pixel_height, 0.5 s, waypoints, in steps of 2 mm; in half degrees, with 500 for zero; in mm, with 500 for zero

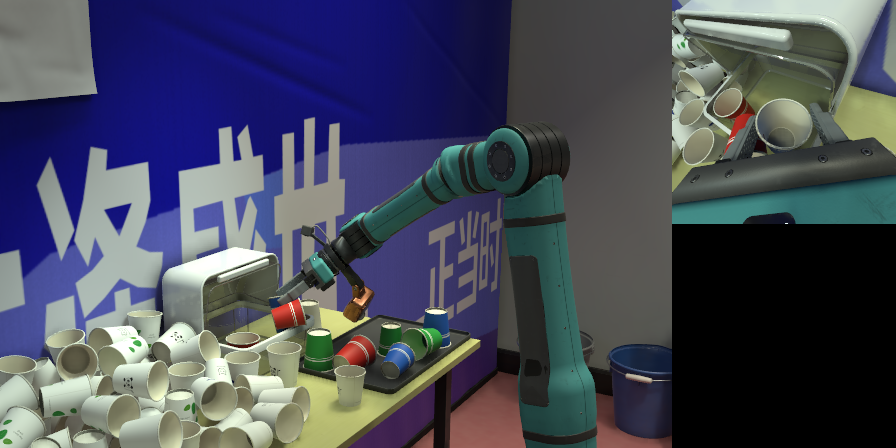R -119 613 1907, -79 59 -13, -12 7 99, 70. Camera 1462, 0 23 97, 100 0 0

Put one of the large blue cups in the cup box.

R286279444500500500490
